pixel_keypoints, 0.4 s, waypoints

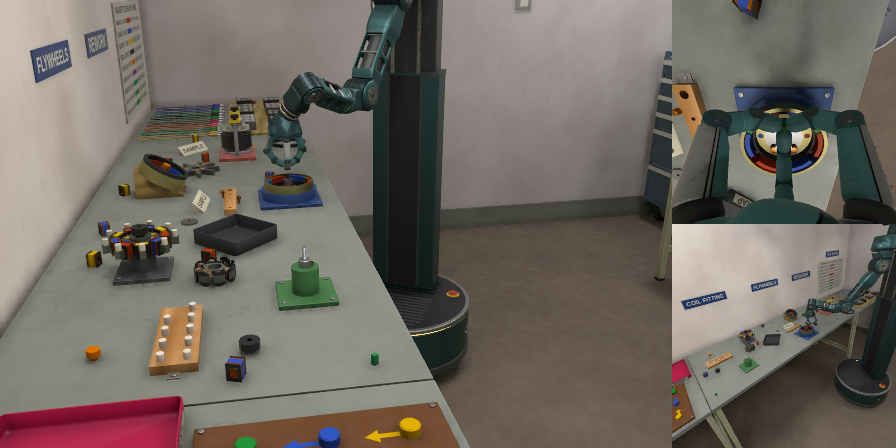R -138 -157 1802, 0 90 44, 93 15 -32, 6, tips 0 -12 135, 10 6 135, -9 5 135. Base. Camera 1321, -2 -94 -34

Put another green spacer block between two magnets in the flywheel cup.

R448362503448423502453424503t500507495i488492490m511493491 B500500500
